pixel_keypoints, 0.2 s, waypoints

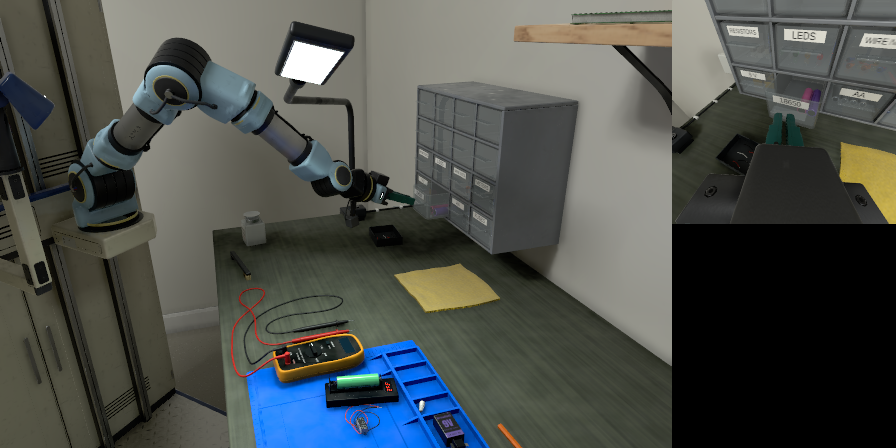R 174 -59 1205, 75 15 64, 55 39 -74, 5. Camera 541, -4 -93 -37

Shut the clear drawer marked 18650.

R555445510585456511593463507
